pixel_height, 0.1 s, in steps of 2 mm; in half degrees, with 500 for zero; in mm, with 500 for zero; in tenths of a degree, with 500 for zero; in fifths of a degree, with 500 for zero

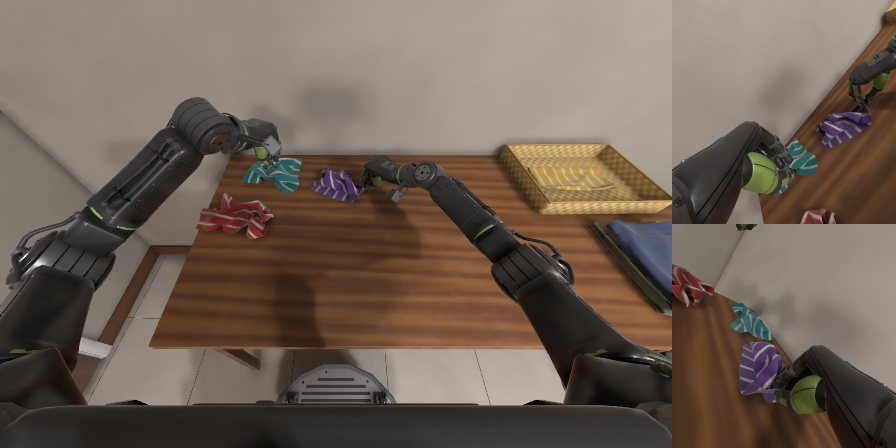R 93 530 573, -31 90 29, -64 -43 64, 0, tips 15 40 125, 22 51 126, 3 48 126, -13 47 121, -27 49 109. L -157 370 487, 0 97 24, -31 23 -92, 4, tips 14 -37 125, 21 -57 125, 4 -57 125, -13 -58 122, -28 -59 110. Base. Head 0 52. Camera 1354, 0 79 61, 100 0 0

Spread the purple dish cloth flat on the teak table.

R364183414500501500500t501521492i498489495m501493497r500500500l500500500 L271159492500500500499t500500500i500500500m500500500 E501500
